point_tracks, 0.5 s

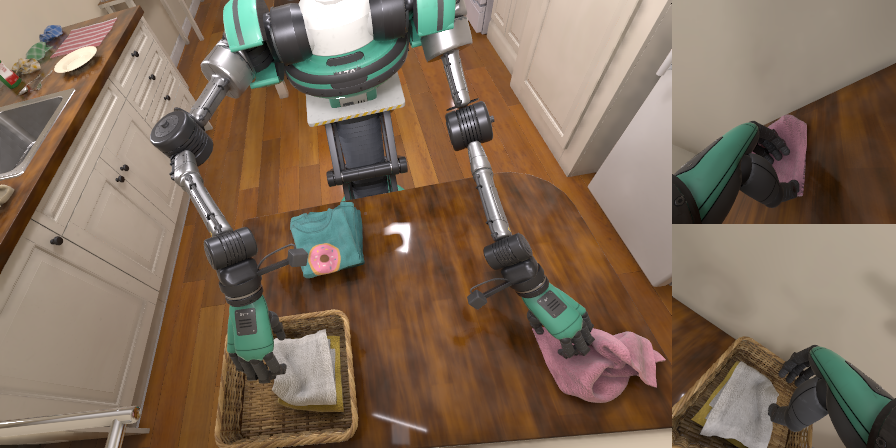R -103 231 597, 21 58 79, 4 80 -60, 40, tips 15 19 124, 21 75 126, 4 74 125, -13 75 122, -28 77 110. L 434 233 658, 41 62 66, -46 -48 74, 37, tips 15 -19 124, 21 -71 125, 4 -71 125, -13 -71 122, -27 -73 110. Base. Camera 1556, -20 -54 -82
0: (251.4, 328.3, 0.503)
1: (279.3, 333.4, 0.616)
2: (277.3, 367.6, 0.579)
3: (0.015, 0.019, 0.124)
4: (0.021, 0.075, 0.126)
5: (0.004, 0.074, 0.125)
6: (-0.013, 0.075, 0.122)
7: (-0.028, 0.077, 0.110)
10: (553.3, 312.6, 0.578)
11: (538.4, 328.8, 0.679)
12: (565.7, 350.1, 0.637)
13: (0.015, -0.019, 0.124)
14: (0.021, -0.071, 0.125)
15: (0.004, -0.071, 0.125)
16: (-0.013, -0.071, 0.122)
17: (-0.027, -0.073, 0.110)
base: (0.000, 0.000, 0.000)

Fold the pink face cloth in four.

0: (251.5, 328.5, 0.503)
1: (279.4, 333.6, 0.615)
2: (277.4, 367.6, 0.579)
3: (0.015, 0.019, 0.125)
4: (0.021, 0.074, 0.126)
10: (557.7, 314.0, 0.576)
11: (531.8, 322.4, 0.688)
12: (561.9, 346.4, 0.648)
13: (0.016, -0.014, 0.126)
14: (0.021, -0.073, 0.125)
15: (0.004, -0.072, 0.125)
16: (-0.013, -0.074, 0.122)
17: (-0.027, -0.076, 0.110)
